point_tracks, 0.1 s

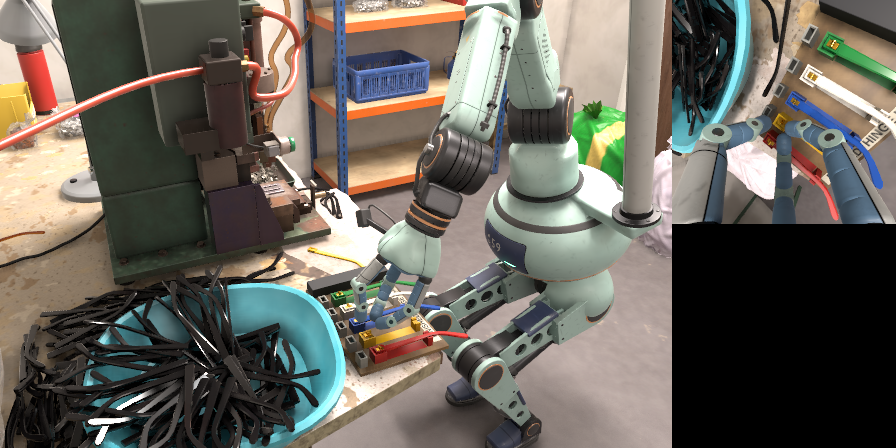R 60 134 860, -41 87 29, 83 22 51, 14, tips 0 -25 147, 9 5 147, -9 5 147. Base. Camera 593, -3 -87 -49
0: (412.5, 244.4, 0.826)
1: (366.6, 312.9, 0.852)
2: (385.2, 316.2, 0.869)
3: (0.000, -0.025, 0.147)
4: (0.009, 0.005, 0.147)
5: (-0.009, 0.005, 0.147)
base: (0.000, 0.000, 0.000)

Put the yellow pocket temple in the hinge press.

0: (412.8, 250.5, 0.829)
1: (367.1, 318.7, 0.854)
2: (385.1, 321.8, 0.872)
3: (0.000, -0.024, 0.147)
